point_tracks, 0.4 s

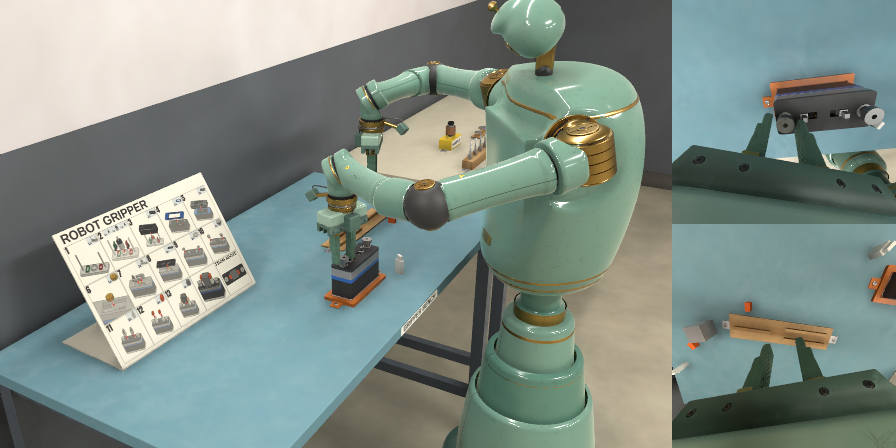R 99 -139 1921, 2 91 42, -16 42 -89, 32. L 17 73 1619, 2 91 41, 77 -28 58, 32. Base. Camera 845, -2 -91 -41
0: (371.2, 129.4, 1.870)
1: (372.3, 168.6, 1.944)
2: (370.2, 175.3, 1.897)
10: (341.1, 206.6, 1.570)
11: (350.8, 251.4, 1.634)
12: (333.4, 258.3, 1.604)
base: (0.000, 0.000, 0.000)

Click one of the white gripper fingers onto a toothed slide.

0: (372.7, 128.0, 1.856)
1: (373.5, 167.5, 1.930)
2: (372.0, 174.3, 1.883)
10: (343.1, 199.5, 1.557)
11: (352.6, 244.9, 1.621)
12: (335.5, 252.0, 1.590)
